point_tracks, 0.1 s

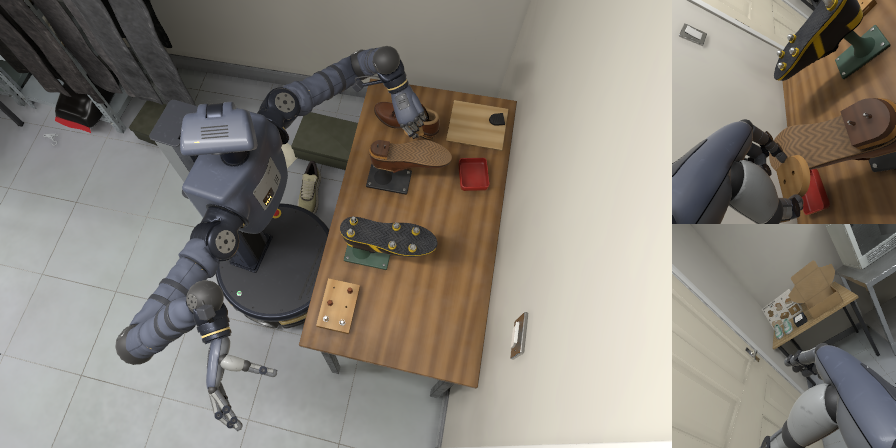R -161 343 1039, 82 57 2, -55 80 -24, 96, tips 15 -12 123, 21 106 124, 4 106 125, -13 107 122, -28 104 102. L 227 -283 1544, 46 30 84, -15 -90 40, 27, tips 14 -17 124, 15 -74 125, 6 -44 67, -10 -41 60, -21 -41 55. Base. Camera 2378, -7 -39 -92
0: (202.7, 362.8, 1.036)
1: (270.1, 371.5, 1.053)
2: (235.6, 423.4, 1.025)
3: (0.015, -0.012, 0.123)
4: (0.021, 0.106, 0.124)
5: (0.004, 0.106, 0.125)
6: (-0.013, 0.107, 0.122)
7: (-0.028, 0.104, 0.102)
10: (397.7, 106.4, 1.443)
11: (410.8, 119.5, 1.553)
12: (414.2, 133.0, 1.534)
13: (0.014, -0.017, 0.124)
14: (0.015, -0.074, 0.125)
15: (0.006, -0.044, 0.067)
16: (-0.010, -0.041, 0.060)
17: (-0.021, -0.041, 0.055)
base: (0.000, 0.000, 0.000)

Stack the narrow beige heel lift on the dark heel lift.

10: (381.8, 109.3, 1.441)
11: (397.5, 127.3, 1.545)
12: (397.3, 136.7, 1.532)
13: (0.014, -0.022, 0.123)
14: (0.015, -0.069, 0.125)
17: (-0.021, -0.040, 0.055)
